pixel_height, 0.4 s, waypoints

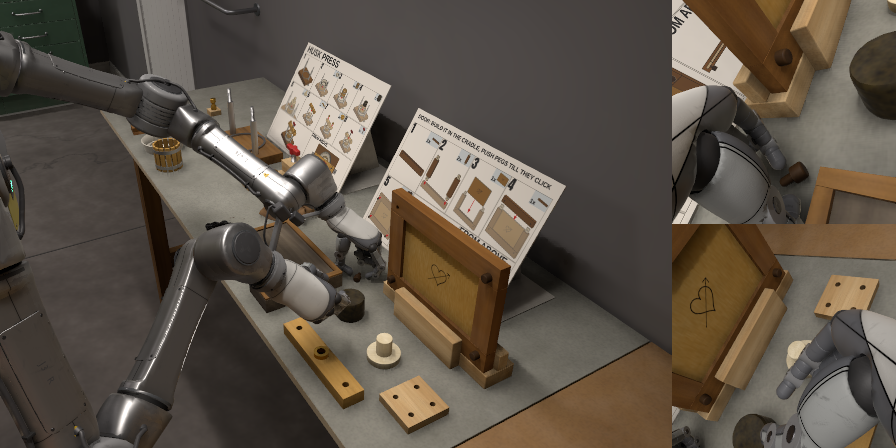R -6 659 851, 28 54 80, 71 44 -55, 13, tips 15 30 134, 16 72 135, 7 47 80, -11 44 71. L 48 787 1054, 2 100 -1, -95 2 31, 13, tips 16 -30 122, 18 -72 124, 6 -47 80, -11 -43 71. Base. Camera 791, 0 53 85, 100 0 0

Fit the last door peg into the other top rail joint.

R331286132500500500501t500500500i500500500m500500500r500500500 L358275002500500500494t501496500i501505500m500500501r500500500 B500500500
